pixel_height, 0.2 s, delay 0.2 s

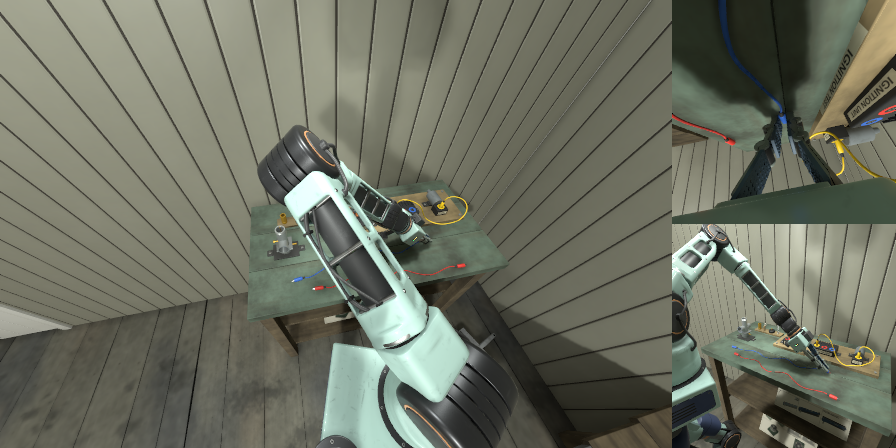R 324 659 478, 66 71 23, -32 -1 95, 10. Base. Camera 682, 0 77 64, 100 0 0

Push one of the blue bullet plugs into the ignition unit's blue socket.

R427231054500504510490 B500500500
